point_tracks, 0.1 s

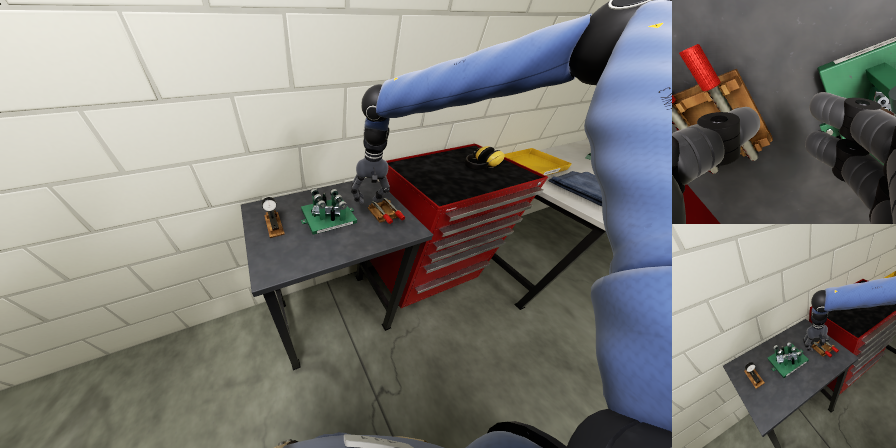R 129 -105 888, 1 68 73, -100 -4 6, 34, tips 0 -29 177, 15 27 178, -15 27 179. Camera 1540, 0 -75 -66
0: (370.7, 170.6, 0.800)
1: (374.4, 196.7, 0.886)
2: (360.8, 196.1, 0.890)
3: (0.000, -0.029, 0.177)
4: (0.015, 0.027, 0.178)
5: (-0.015, 0.027, 0.179)

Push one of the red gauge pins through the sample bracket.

0: (383.7, 178.1, 0.811)
1: (385.2, 202.4, 0.901)
2: (372.3, 203.8, 0.894)
5: (-0.015, 0.028, 0.179)
